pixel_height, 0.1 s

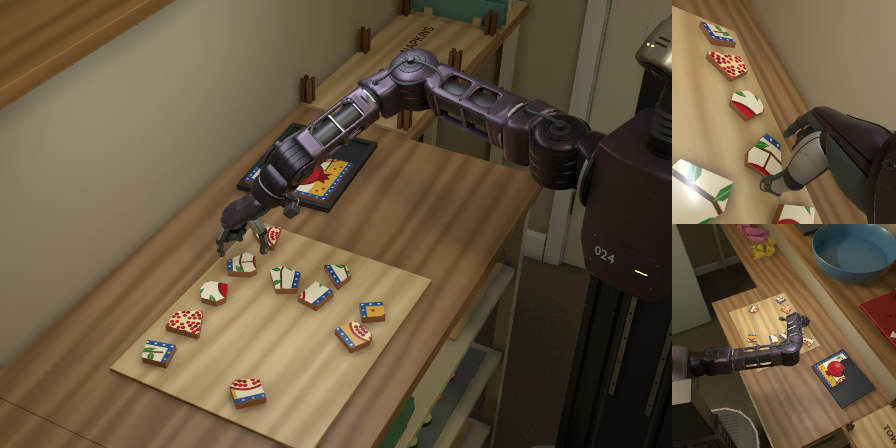R -163 1090 1358, 1 100 0, -100 1 -9, 41, tips 12 2 104, 12 76 105, 6 36 62, -8 34 55, -18 33 50. Base. Camera 1138, 0 60 80, 100 -1 0

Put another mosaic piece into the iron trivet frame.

R240252045500496500499t499500500i500500500m500500500r500500500l500500500 B500500500
